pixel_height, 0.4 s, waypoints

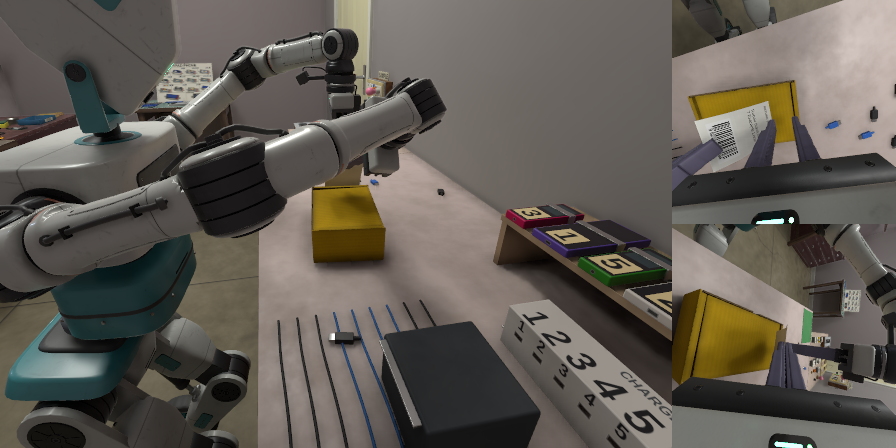R 20 218 711, -39 54 75, -4 -82 57, 0. L 9 254 822, 0 100 0, -6 0 100, 30. Camera 405, -1 46 89, 100 1 0

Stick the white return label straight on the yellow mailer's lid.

R346174160500500500501 L340162151500500500500
